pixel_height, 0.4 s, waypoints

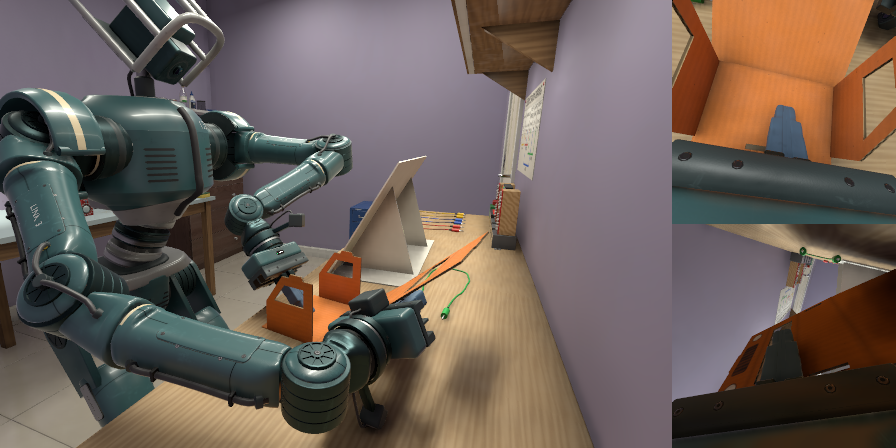R 111 209 460, 61 -5 79, -71 41 57, 0. L -48 285 585, 58 71 -39, -54 -1 -84, 0. Base. Camera 303, 0 22 98, 100 -2 0

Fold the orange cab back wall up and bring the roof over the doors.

R390270129497503521501 L304313009498499495501 B500500500
